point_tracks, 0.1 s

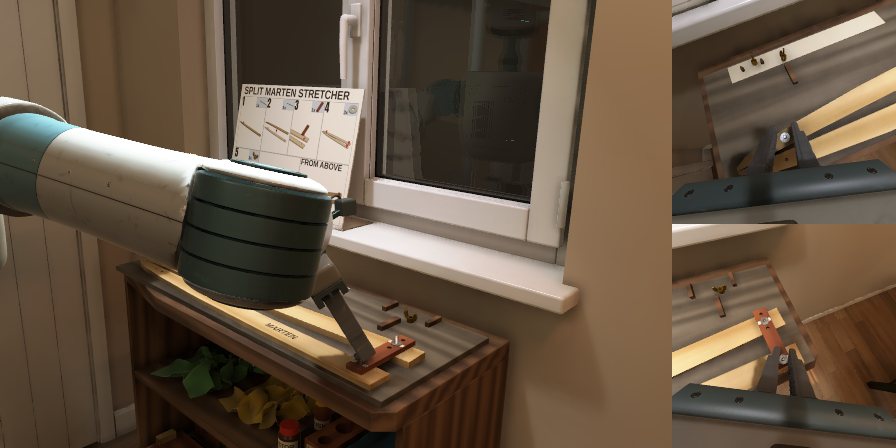R 39 181 858, 48 81 33, 24 25 -94, 16. L -356 79 1300, 41 78 47, 51 23 -83, 27. Base. Camera 453, 1 -97 -25
0: (322.1, 281.9, 0.818)
1: (358.0, 340.2, 0.874)
2: (364.8, 350.8, 0.841)
10: (145.8, 215.8, 1.245)
11: (179.0, 261.1, 1.281)
12: (173.1, 255.2, 1.320)
base: (0.000, 0.000, 0.000)

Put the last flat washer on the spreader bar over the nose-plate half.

0: (322.3, 286.8, 0.820)
1: (359.0, 345.9, 0.872)
2: (364.0, 353.8, 0.848)
10: (145.8, 215.7, 1.244)
11: (179.0, 261.1, 1.281)
12: (173.0, 255.2, 1.320)
